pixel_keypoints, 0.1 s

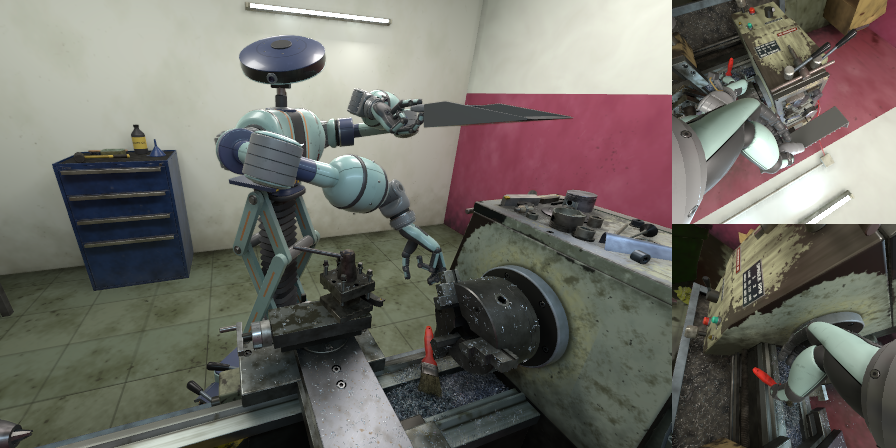R 210 133 773, -12 98 15, 96 15 -25, 40, tips 15 19 124, 24 74 125, 7 75 125, -10 40 66. L 220 -301 806, 59 -12 -80, -24 -97 -3, 19, tips 14 -31 124, 23 -64 125, 5 -65 125, -10 -43 55. Camera 578, 3 -92 -39

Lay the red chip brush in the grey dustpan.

R589507500568572502596580499t500500500i500500500m500500500r500500500 L549353500581319500583333499t505463482i498516495m500516494r500500500
